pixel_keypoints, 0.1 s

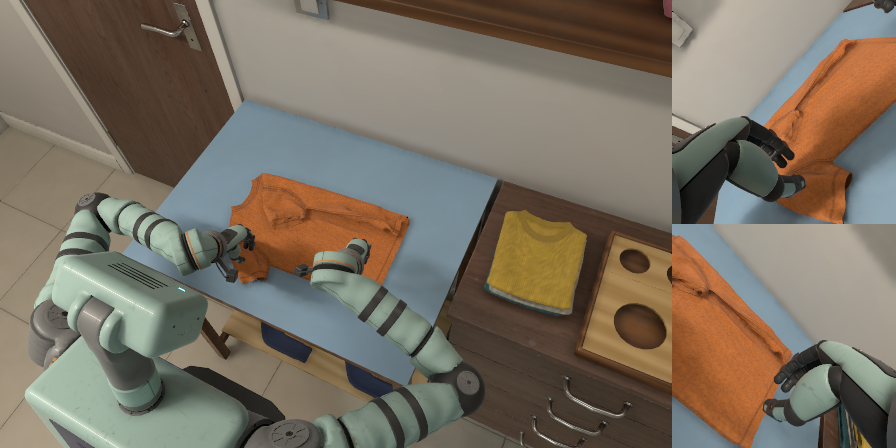R 46 89 1165, 12 48 87, 41 -82 40, 19, tips 13 23 104, 17 56 105, 3 55 105. L -202 63 1211, 13 49 86, -40 82 -41, 20, tips 13 -23 104, 18 -55 105, 4 -55 105. Base. Camera 1125, -10 -55 -83

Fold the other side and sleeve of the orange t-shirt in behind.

R515524500516576499524549501t500495500i500505500m500505500 L393504500404556499413530501t500504500i500495500m500495500 B500500500
